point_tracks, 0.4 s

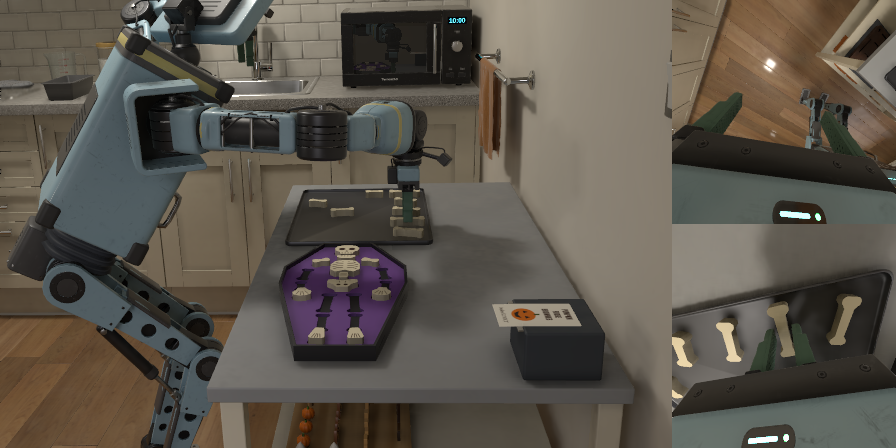R 164 -21 1747, 3 95 30, -3 30 -95, 23. L -269 -487 2272, 3 95 31, 32 29 -90, 110. Base. Camera 555, -3 -95 -31
0: (406.4, 162.7, 1.711)
1: (405.9, 211.1, 1.768)
2: (407.0, 216.7, 1.727)
10: (242.0, 17.6, 2.235)
11: (249.5, 61.3, 2.213)
12: (240.3, 57.3, 2.331)
base: (0.000, 0.000, 0.000)

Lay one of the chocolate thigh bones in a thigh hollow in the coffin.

0: (406.2, 164.1, 1.712)
1: (405.9, 212.4, 1.769)
2: (407.0, 218.0, 1.728)
10: (242.0, 17.6, 2.235)
11: (249.5, 61.4, 2.213)
12: (240.3, 57.4, 2.331)
